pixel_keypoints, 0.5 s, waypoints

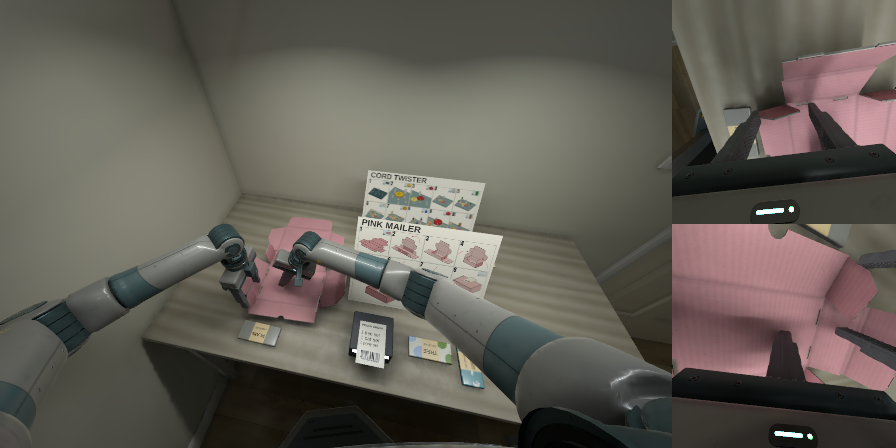R -194 210 888, -44 56 70, -89 -40 -24, 0. L -279 223 807, -1 69 72, 15 -71 69, 82. Base. Camera 807, 0 -68 -73

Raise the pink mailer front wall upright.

R456568517449590516444588516 L412545541425559532417594545 B500500500
